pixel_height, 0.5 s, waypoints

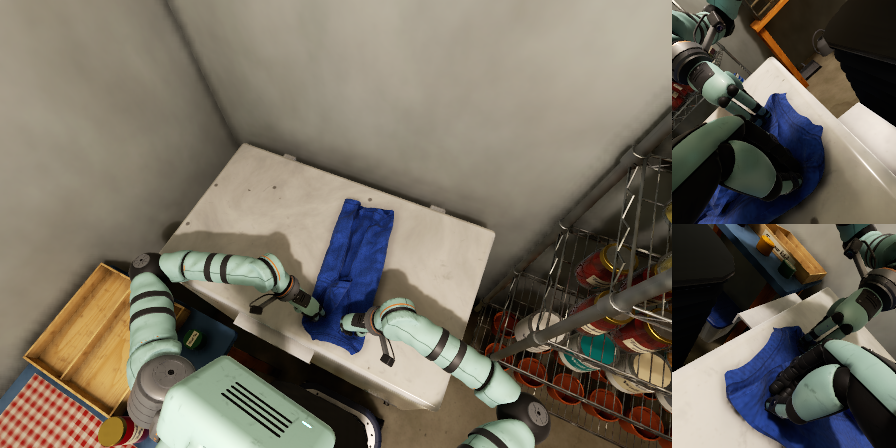R -31 920 181, -3 100 -6, -94 -1 33, 3, tips 13 32 105, 18 47 105, 4 48 106. L -143 919 225, -3 100 -6, -93 0 36, 2, tips 12 -32 104, 18 -47 105, 3 -48 106. Base. Camera 966, -7 88 48, 100 8 0

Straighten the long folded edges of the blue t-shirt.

R357334044500500500499t500499500i500500501m500500499 L306314045500500500501t501501500m500501499 B500500500
